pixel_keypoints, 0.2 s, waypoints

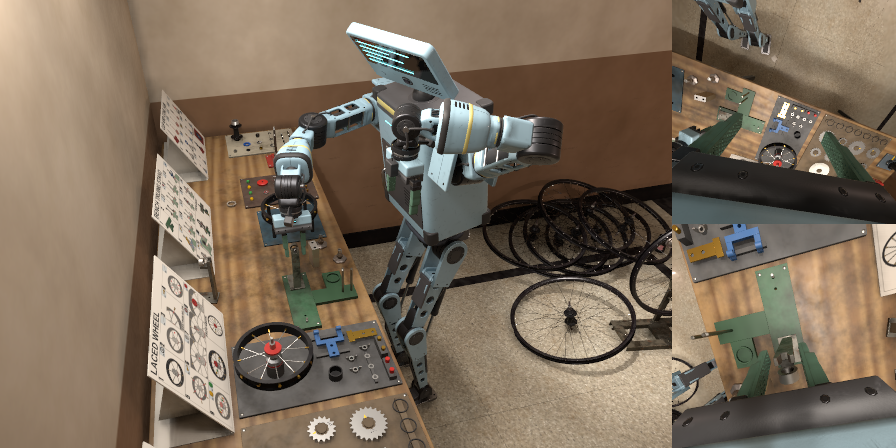R -124 84 1640, 7 92 37, -97 14 -19, 40. L 168 -67 1366, 1 82 58, 37 53 -76, 110. Base. Camera 1166, -1 -82 -58

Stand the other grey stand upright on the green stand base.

R454472489467525490448530490 L567397500
